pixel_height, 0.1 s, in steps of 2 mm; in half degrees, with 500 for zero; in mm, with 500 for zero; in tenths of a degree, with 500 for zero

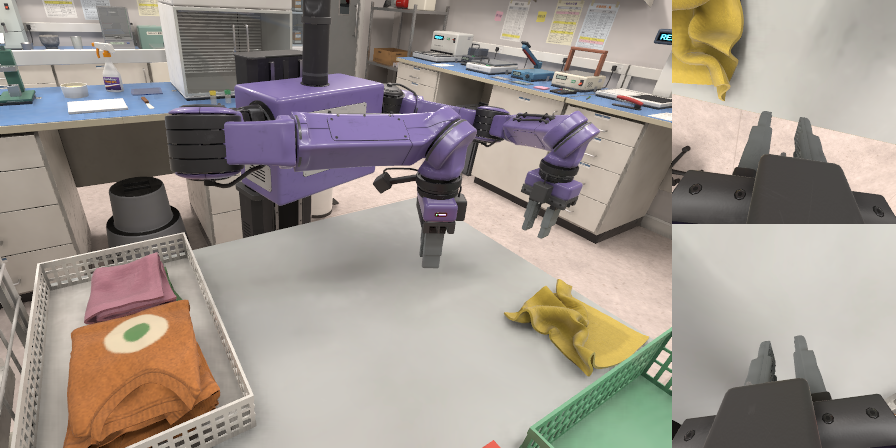R 184 380 548, 7 100 -2, -8 -1 -100, 23. L 463 413 722, 1 100 2, -56 -1 83, 27. Base. Camera 1319, 3 51 86, 100 -5 0

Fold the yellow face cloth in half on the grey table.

R453259463501479496500 L549233450501511497500 B500500500
